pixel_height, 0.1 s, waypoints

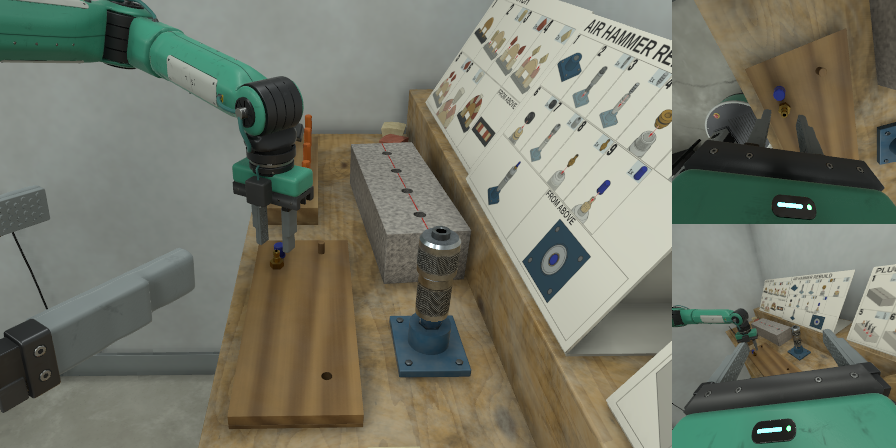R -126 146 245, 56 7 83, 83 0 -56, 110. L -87 428 729, 0 100 1, 88 0 -48, 38. Base. Camera 498, 1 48 88, 100 -1 0

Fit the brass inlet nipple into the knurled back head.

R087239352500500500500 L275252044500501500500 B501500500
